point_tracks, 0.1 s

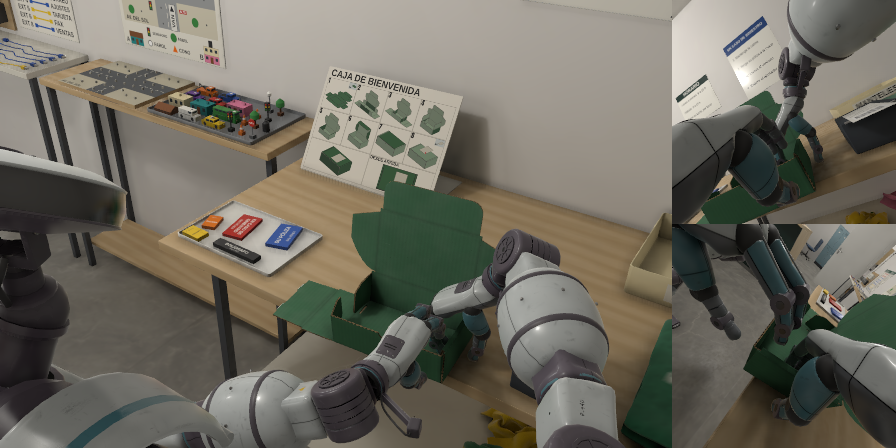R 229 233 1284, 12 84 53, -85 -19 49, 42, tips 22 29 153, 30 89 153, 6 93 154. L 159 227 1195, 41 30 86, -31 93 -18, 62, tips 22 -17 153, 30 -98 154, 6 -99 154. Base. Camera 898, -1 -85 -52
0: (455.5, 297.0, 1.220)
1: (472.5, 351.7, 1.269)
2: (441.7, 342.6, 1.299)
3: (0.022, 0.029, 0.153)
4: (0.030, 0.089, 0.153)
5: (0.006, 0.093, 0.154)
10: (403.5, 342.2, 1.092)
11: (418.9, 375.5, 1.188)
12: (432.5, 330.5, 1.203)
13: (0.022, -0.017, 0.153)
14: (0.030, -0.098, 0.154)
15: (0.006, -0.099, 0.154)
base: (0.000, 0.000, 0.000)

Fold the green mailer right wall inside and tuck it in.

0: (446.8, 292.6, 1.227)
1: (468.2, 347.0, 1.270)
2: (442.4, 341.6, 1.298)
3: (0.022, 0.038, 0.152)
4: (0.030, 0.086, 0.153)
5: (0.006, 0.090, 0.154)
10: (403.9, 342.3, 1.093)
11: (419.2, 375.7, 1.189)
12: (432.8, 330.5, 1.204)
